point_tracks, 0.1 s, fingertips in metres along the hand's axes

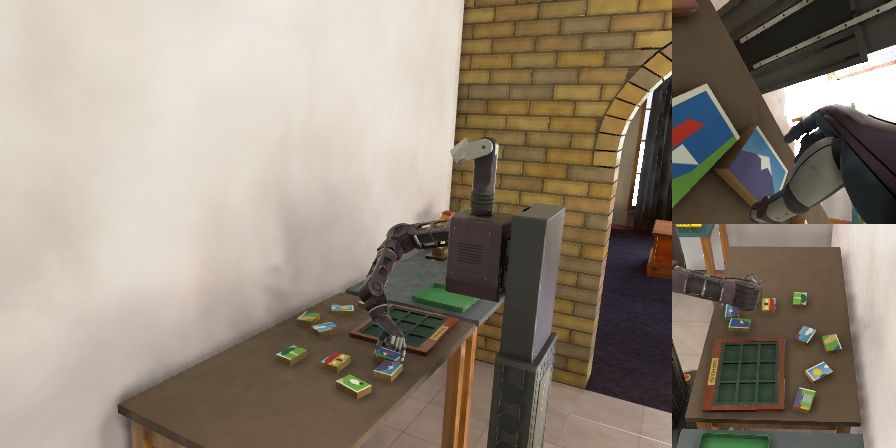R 160 395 1597, -22 96 -14, 87 13 -49, 47, tips 12 -1 105, 12 80 105, 5 37 62, -9 34 56, -18 33 50. Base. Camera 767, 3 -98 -21
0: (396.4, 315.2, 1.614)
1: (378.1, 352.0, 1.613)
2: (398.4, 357.5, 1.580)
3 thumb: (0.012, -0.001, 0.105)
4 index: (0.012, 0.080, 0.105)
5 middle: (0.005, 0.037, 0.062)
6 ring: (-0.009, 0.034, 0.056)
7 little: (-0.018, 0.033, 0.050)
base: (0.000, 0.000, 0.000)

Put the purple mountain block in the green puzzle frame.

0: (396.5, 317.0, 1.613)
1: (378.3, 354.0, 1.611)
2: (398.7, 359.4, 1.579)
3 thumb: (0.013, -0.002, 0.105)
4 index: (0.013, 0.080, 0.106)
